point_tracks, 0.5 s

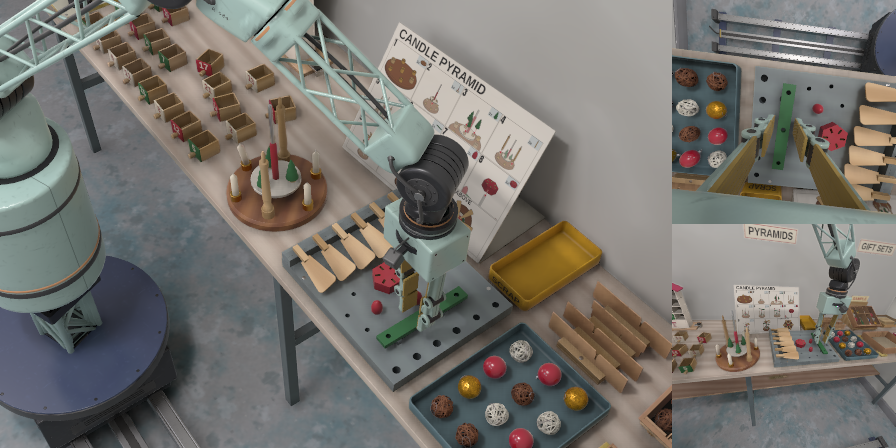R 143 148 1497, 1 66 75, -57 -62 54, 38. Base. Camera 1281, -1 -66 -75
0: (421.3, 265.0, 1.406)
1: (427.0, 318.6, 1.481)
2: (406.2, 296.3, 1.512)
base: (0.000, 0.000, 0.000)

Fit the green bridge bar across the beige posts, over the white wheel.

0: (420.1, 273.0, 1.423)
1: (426.0, 325.7, 1.497)
2: (405.4, 303.5, 1.529)
